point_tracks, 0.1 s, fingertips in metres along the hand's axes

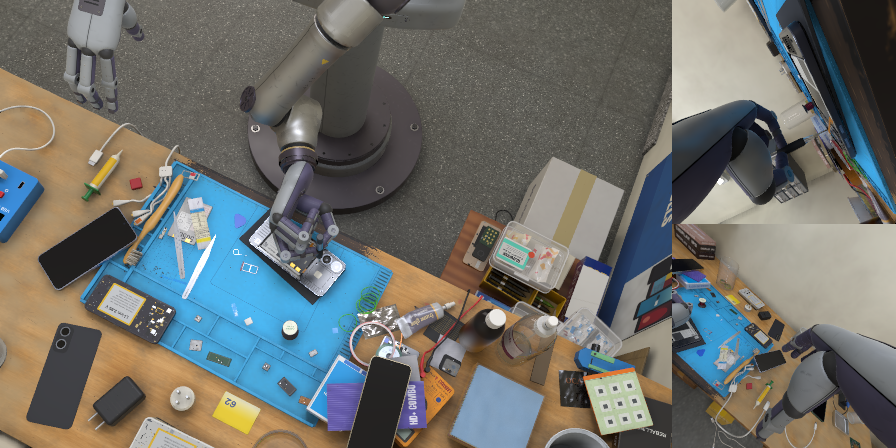R -315 -229 1018, -7 37 93, -28 89 -37, 106, tips 16 -12 136, 28 115 137, 6 116 138, -18 116 134. L -19 49 1125, 64 74 -18, 75 -56 35, 0, tips 17 -40 113, 24 -60 114, 6 -32 78, -11 -28 71. Camera 1154, 7 -37 -93
0: (99.9, 13.5, 0.907)
1: (136.5, 33.1, 1.042)
2: (103.0, 101.8, 0.995)
3 thumb: (0.016, -0.012, 0.136)
4 index: (0.028, 0.115, 0.137)
5 middle: (0.006, 0.116, 0.138)
6 ring: (-0.018, 0.116, 0.134)
10: (276.8, 198.9, 1.146)
11: (328.0, 249.9, 1.128)
12: (318.6, 257.0, 1.121)
13 thumb: (0.017, -0.040, 0.113)
14 index: (0.024, -0.060, 0.114)
15 middle: (0.006, -0.032, 0.078)
16 ring: (-0.011, -0.028, 0.071)

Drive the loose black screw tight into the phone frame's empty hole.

0: (99.8, 13.4, 0.907)
1: (136.6, 33.1, 1.042)
2: (103.0, 101.7, 0.995)
10: (272.8, 201.1, 1.145)
11: (326.9, 249.3, 1.129)
12: (317.8, 257.2, 1.122)
13 thumb: (0.018, -0.049, 0.106)
14 index: (0.023, -0.053, 0.111)
15 middle: (0.005, -0.031, 0.079)
